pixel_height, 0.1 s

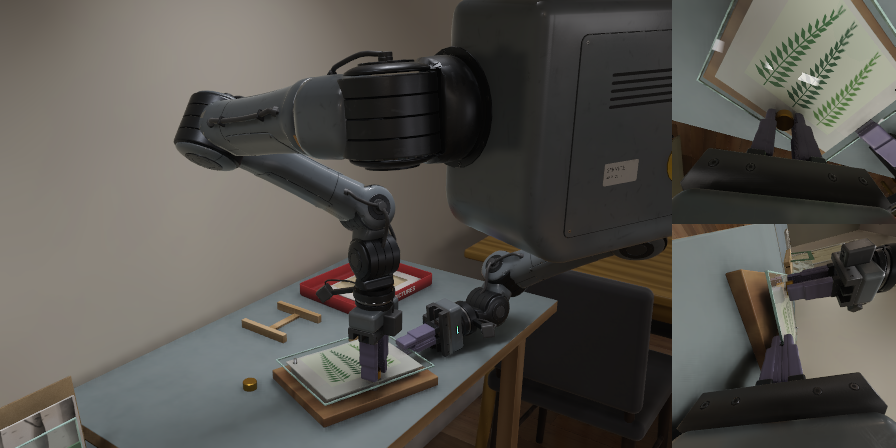R 121 641 1183, -84 13 -52, -11 -99 -7, 4. L 57 623 1070, 0 100 -1, 50 0 87, 25. Base. Camera 682, 0 32 95, 100 1 0

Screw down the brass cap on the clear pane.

R404345041501500499501 L373367059500555500475
